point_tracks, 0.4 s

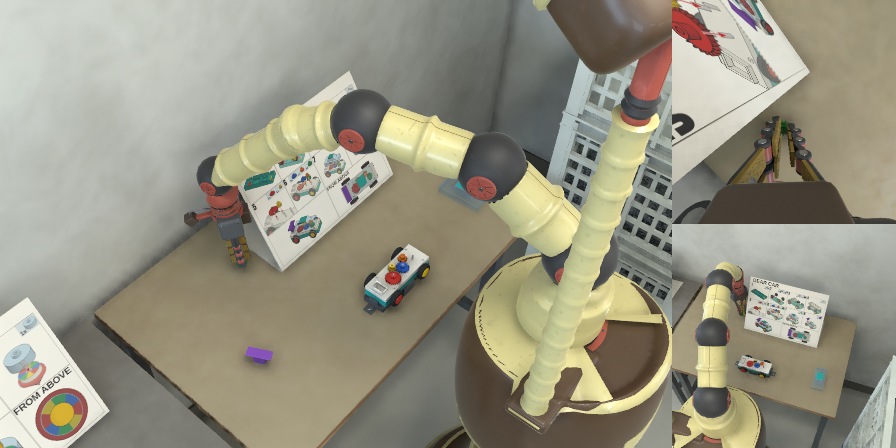R -223 79 1816, 8 65 76, 24 73 -64, 8. Base. Camera 1446, -1 -66 -75
0: (229.9, 223.6, 1.725)
1: (238.5, 252.1, 1.825)
2: (240.5, 261.3, 1.807)
base: (0.000, 0.000, 0.000)

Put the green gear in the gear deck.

0: (238.4, 214.5, 1.668)
1: (246.8, 246.1, 1.765)
2: (247.9, 252.8, 1.752)
